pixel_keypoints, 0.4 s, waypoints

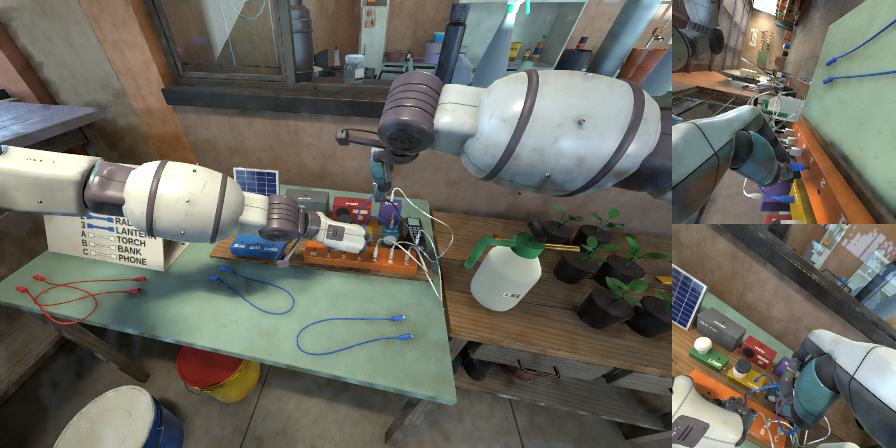R 103 -68 586, 0 75 66, 14 -65 74, 0, tips 24 48 134, 28 64 136, 9 55 80. L 65 54 681, 39 15 91, -91 -9 41, 0, tips 21 -46 154, 25 -67 156, 9 -55 84. Base. Camera 587, 0 -75 -66

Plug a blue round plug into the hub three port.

R548385500t501505498i501496498m500500500 L508523508t501491498i501509498m500500500 B500500500
